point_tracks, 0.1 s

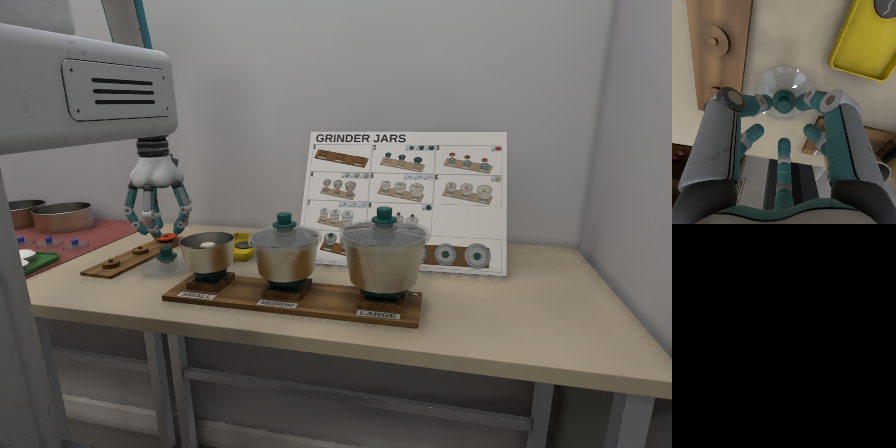R -366 5 911, 1 96 27, 59 21 -78, 54, tips 0 -35 147, 33 -11 147, 20 28 146, -20 28 146, -34 -11 146. Base. Camera 346, -1 -96 -27
0: (154.8, 168.8, 0.878)
1: (157.3, 221.7, 0.939)
2: (167.1, 229.3, 0.882)
3: (0.000, -0.035, 0.147)
4: (0.033, -0.011, 0.147)
5: (0.020, 0.028, 0.146)
6: (-0.020, 0.028, 0.146)
7: (-0.034, -0.011, 0.146)
base: (0.000, 0.000, 0.000)

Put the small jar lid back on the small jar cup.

0: (156.2, 179.8, 0.883)
1: (158.5, 231.7, 0.945)
2: (168.4, 239.9, 0.887)
3: (0.000, -0.034, 0.147)
4: (0.033, -0.010, 0.147)
6: (-0.020, 0.028, 0.147)
